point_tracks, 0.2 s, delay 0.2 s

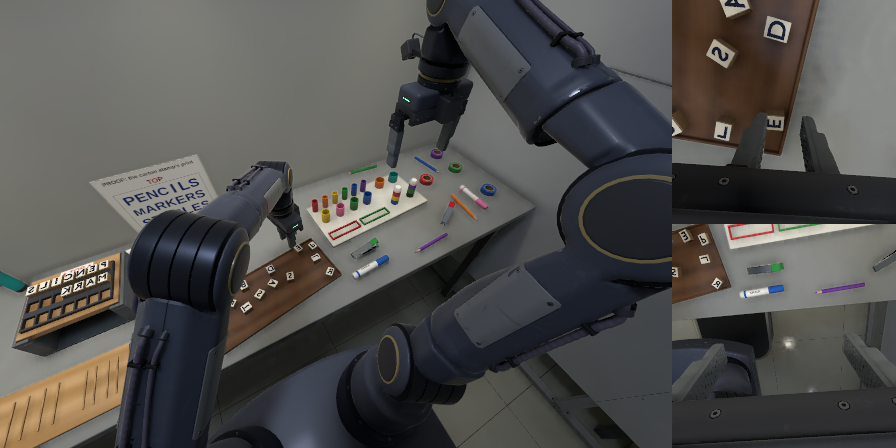R 156 -138 474, 0 65 76, 89 -35 30, 110. L -138 44 713, 0 65 76, -69 -55 47, 31. Base. Camera 648, 0 -65 -76
0: (436.9, 82.2, 0.383)
1: (389.1, 159.7, 0.455)
2: (443.3, 141.8, 0.494)
10: (279.9, 209.1, 0.622)
11: (281.5, 233.3, 0.725)
12: (292.1, 243.6, 0.701)
base: (0.000, 0.000, 0.000)

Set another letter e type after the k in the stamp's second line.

0: (437.0, 82.2, 0.383)
1: (389.0, 159.8, 0.455)
2: (443.4, 141.8, 0.493)
10: (291.0, 214.1, 0.647)
11: (291.1, 236.6, 0.750)
12: (301.8, 246.6, 0.726)
